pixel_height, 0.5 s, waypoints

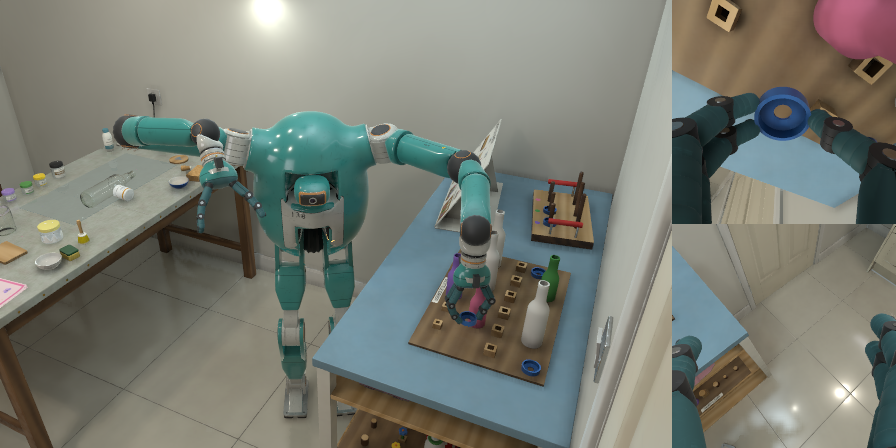R -258 688 1178, 31 64 -70, -91 0 -41, 126, tips 0 -75 146, 12 74 147, -12 74 147. L 323 940 1117, 1 99 -12, 100 0 6, 37, tips 0 27 146, 12 -27 147, -12 -26 147. Base. Camera 1037, -1 51 86, 100 1 0

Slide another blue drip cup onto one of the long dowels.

R230218348t500500500i500500500m500500500 L489277190494504506485t500495499i500504499m500504499 B500500500
